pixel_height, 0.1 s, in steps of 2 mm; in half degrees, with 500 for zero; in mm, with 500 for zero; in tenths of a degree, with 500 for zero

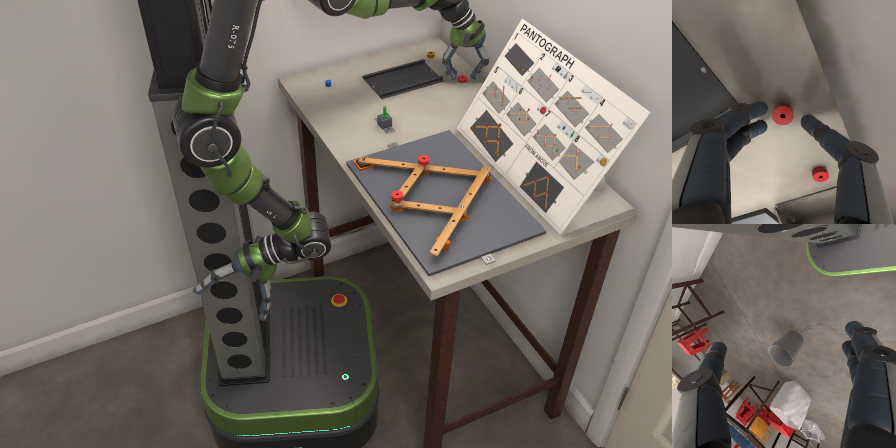R -264 1151 993, -52 84 -14, 85 52 -1, 126, tips 0 -75 146, 12 74 147, -12 74 147. L 302 1041 1677, -1 100 0, 98 1 -19, 36, tips 0 28 145, 12 -26 147, -12 -26 146. Base. Camera 1869, -3 69 73, 100 4 0

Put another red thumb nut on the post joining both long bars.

R232299359 L463075409500500500499t500500500i500500500m500500500 B500500500
